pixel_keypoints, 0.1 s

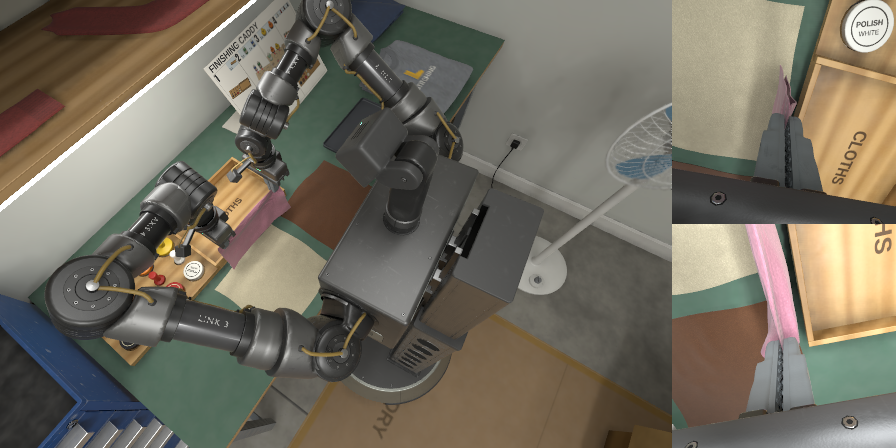R -173 -103 977, 4 46 89, -82 -49 29, 2. L -289 48 905, 4 46 89, -82 -49 29, 2. Base. Camera 958, -4 -45 -89

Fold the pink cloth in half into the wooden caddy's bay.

R422400517435442516431439514 L365491519380520515385525518 B500500500
